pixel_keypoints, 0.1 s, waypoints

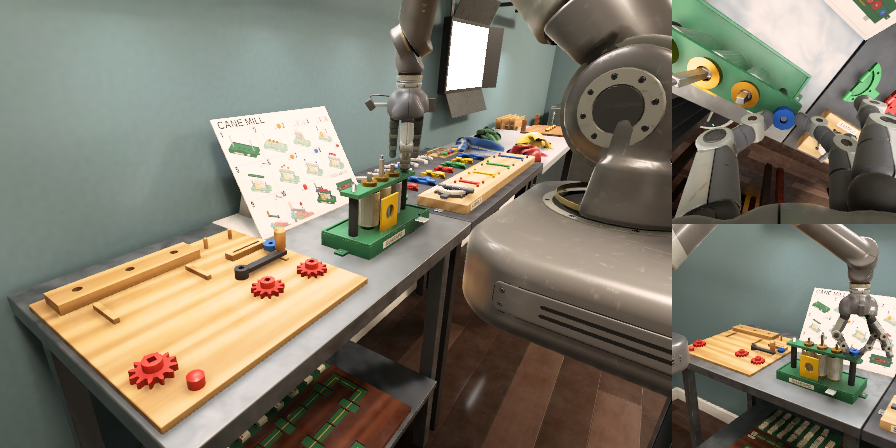R 174 -161 1012, 1 92 39, 14 -39 91, 27, tips 0 -26 175, 30 99 175, 0 24 178, -30 99 174. Base. Camera 384, 0 -93 -37

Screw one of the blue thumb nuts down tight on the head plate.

R570331501565406508569402493t500519493i500498500m500472488r500497501
